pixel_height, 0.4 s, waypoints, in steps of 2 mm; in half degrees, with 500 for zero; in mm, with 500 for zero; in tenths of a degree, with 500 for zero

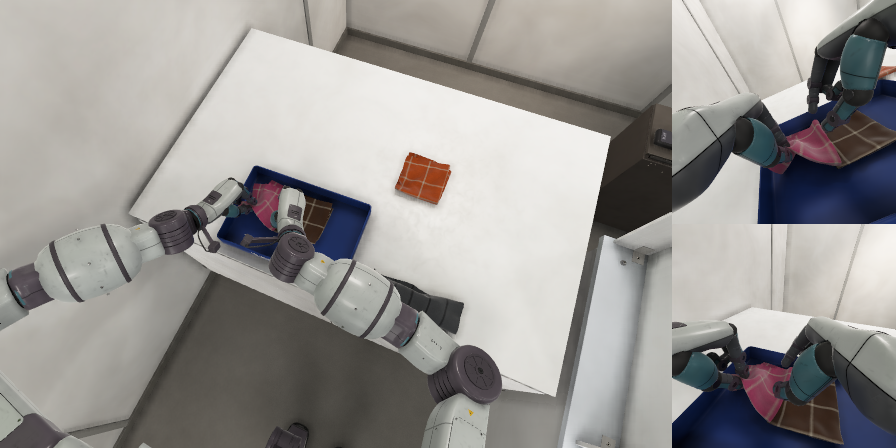R -195 940 415, -40 84 36, 36 -22 91, 17, tips 21 32 153, 23 84 155, 9 54 93. L -284 968 437, 32 92 22, -36 33 -87, 0, tips 21 -47 155, 25 -66 155, 9 -56 79. Base. Camera 1847, -4 93 36, 100 4 0

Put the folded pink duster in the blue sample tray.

R279205458498500499501t500500500i500500500m500500500 L250209429491500504500t502480494i503517494m500501501 B500500500
